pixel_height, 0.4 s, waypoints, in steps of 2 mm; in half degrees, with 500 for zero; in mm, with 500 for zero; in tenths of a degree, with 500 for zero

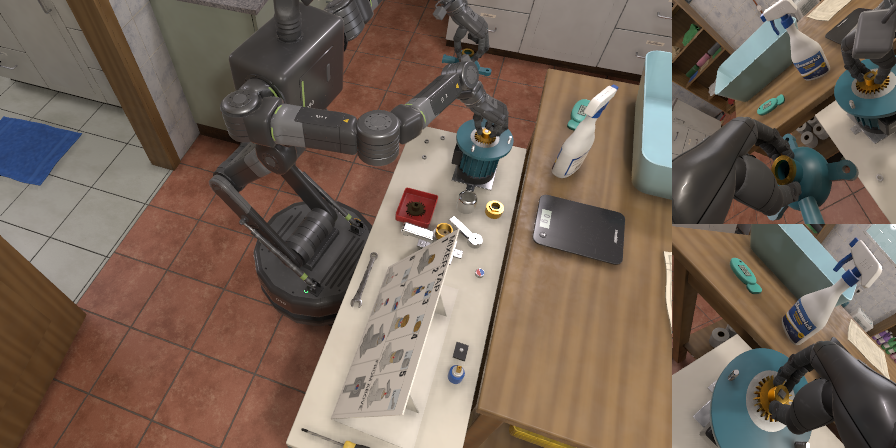R 379 1004 999, 1 100 1, 99 -1 -12, 16, tips 15 31 124, 24 62 125, 6 62 125, -10 43 56, -22 42 51. L 346 921 1226, 0 100 0, -94 0 35, 26, tips 16 -24 124, 24 -65 125, 6 -66 125, -10 -43 56, -22 -42 51. Base. Camera 1976, -3 82 57, 100 4 0

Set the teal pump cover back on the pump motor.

R486131485500499501504t500499500i500503500m500502500r500499500l501499501 L467054529500501500486t502478493i498512496m500508497r500500499l501500500 B500500500
